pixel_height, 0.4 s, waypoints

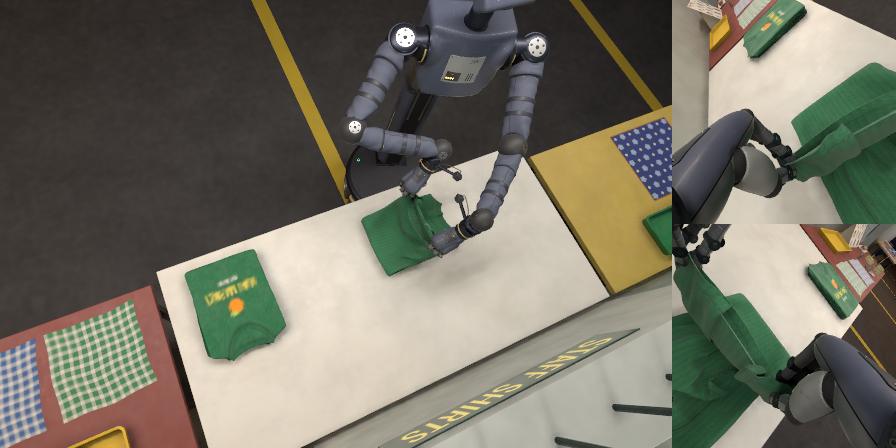R 438 1403 660, 5 100 4, -70 6 -71, 1, tips 16 31 124, 21 47 124, 3 47 125, -13 47 122, -28 49 109. L 515 1403 464, 6 100 2, 92 -7 40, 0, tips 14 -35 124, 21 -49 125, 8 -49 126, -13 -47 122, -27 -49 109. Base. Camera 1584, 10 93 35, 99 -11 0

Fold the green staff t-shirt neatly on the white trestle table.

R415194156499501501499t503533486i498483491m502491495r500500500l500500500 L439243155500500502500t505467485i497520489m497510494l500500500 B500500500
